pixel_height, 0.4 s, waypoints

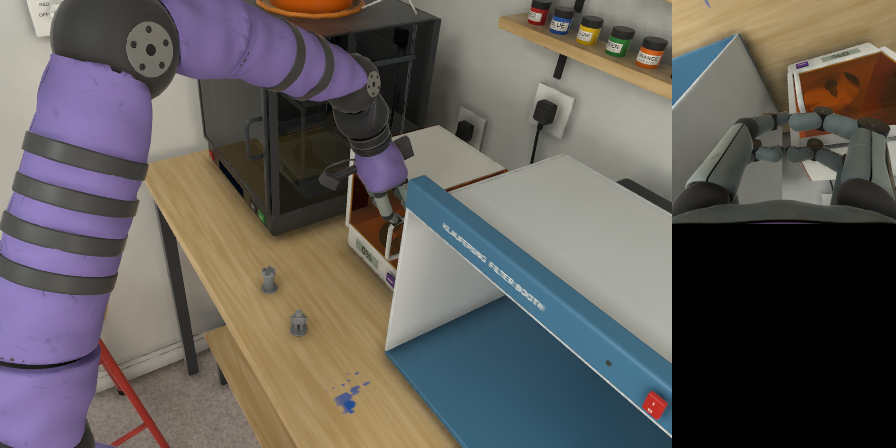R 123 519 705, 36 93 10, -28 0 96, 0, tips 2 1 146, 18 12 111, -18 10 111, -18 -9 112. Camera 742, 3 61 79, 100 -5 0

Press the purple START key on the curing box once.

R389217220502497496500t498500500i500499498m500502498r500498497
